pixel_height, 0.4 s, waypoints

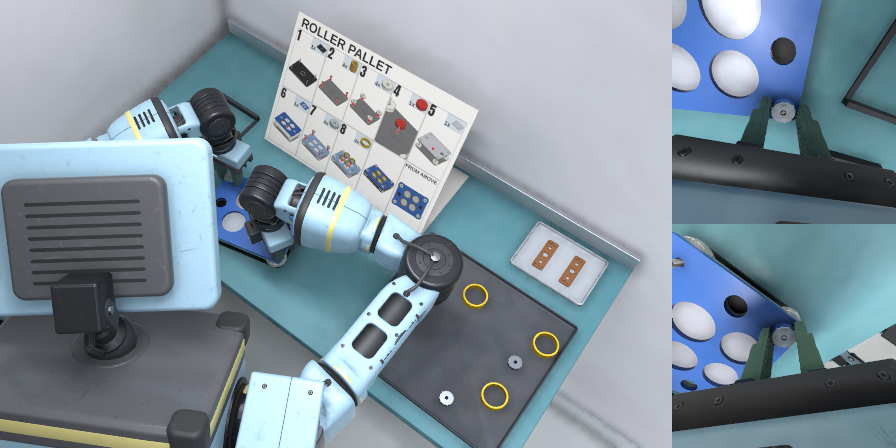R -141 1183 622, -1 100 0, 43 0 -90, 25. L -243 1181 794, 0 100 0, -86 0 51, 30. Base. Camera 1231, -2 87 50, 100 2 0

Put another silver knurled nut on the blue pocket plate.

R275247050500501500510 L228175052500501500506
